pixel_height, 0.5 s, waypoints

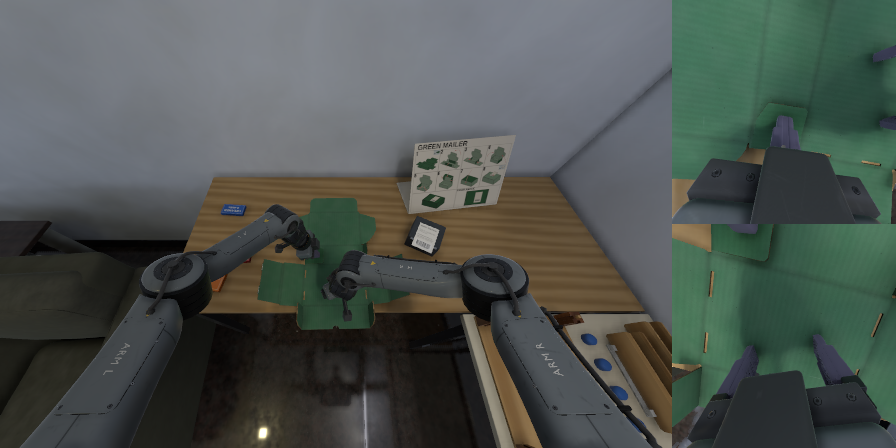R -1 810 242, -11 97 24, 91 0 42, 80. L -79 799 372, 28 96 7, 2 7 -100, 0. Base. Head 0 57. Camera 827, 0 84 54, 100 0 0

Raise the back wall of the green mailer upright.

R335289008501500500501 L310254057500501502501 E501500
